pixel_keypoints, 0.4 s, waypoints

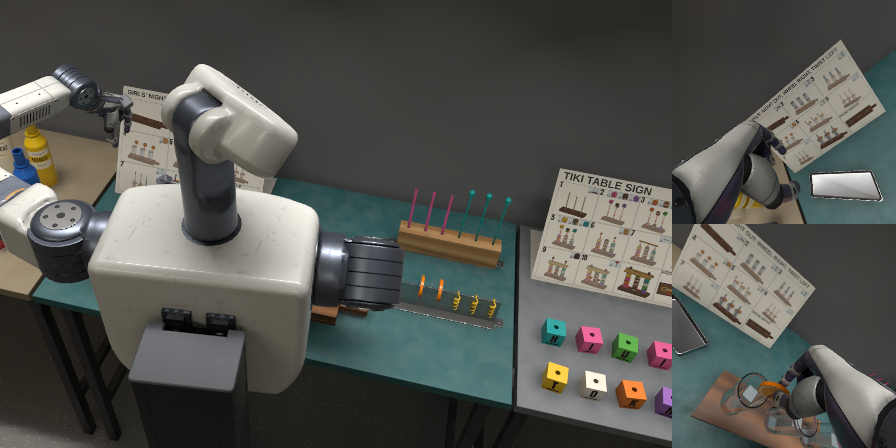R -255 -3 1477, -7 70 71, 28 -67 69, 0, tips 16 37 124, 16 54 126, 7 45 63, -10 43 56, -22 42 51. L -507 -210 1523, -7 70 71, -24 68 -69, 27, tips 15 -18 124, 15 -76 126, 7 -44 74, -10 -40 66, -21 -39 59. Base. Camera 1281, 7 -70 -71

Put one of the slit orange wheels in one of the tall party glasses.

R386444506387506505390497505t502511497i501490497m500500500r500500500l501499501 L277302500282374502289359499t500500500i500499500m500500499r500500500l500500500
